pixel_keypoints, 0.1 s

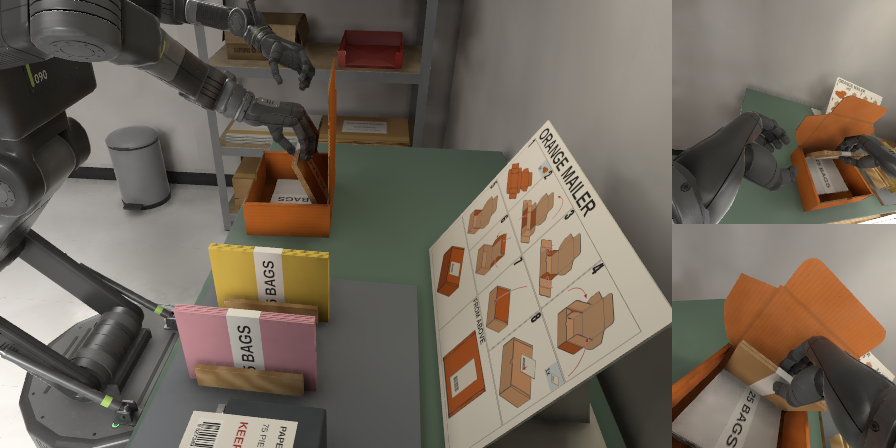R -64 -142 962, 40 76 51, 92 -35 -19, 5, tips 16 35 124, 21 56 126, 4 55 125, -12 54 121, -27 52 109. L -105 -335 1123, 6 90 -43, -100 4 -6, 35, tips 15 -21 124, 21 -72 125, 4 -72 125, -12 -73 122, -28 -75 109. Base. Camera 1370, 1 -83 -56

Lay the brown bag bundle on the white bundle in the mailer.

R440316505463400504473394505t500504499i500497499m500499500r500499499l500500500 L453225500440283500467282501t500500500i500500500m500501500r500500500l500501500 B500500500
